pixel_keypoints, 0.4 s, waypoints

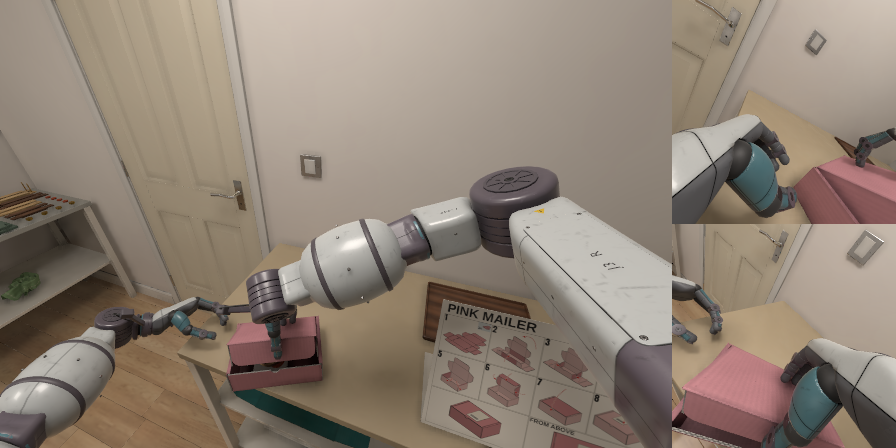R -140 286 710, 1 90 43, 3 -43 90, 84, tips 23 0 154, 30 101 155, 6 110 155. L -360 307 810, 88 47 3, -23 50 -84, 37, tips 21 -29 153, 30 -87 154, 6 -86 154. Base. Camera 1542, 0 -85 -52

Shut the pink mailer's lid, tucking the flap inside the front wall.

R443607505443680515449643490t499514500i500492499m500493499 L345622499376660504385640495t500500500i500500500m500500500 B500500500
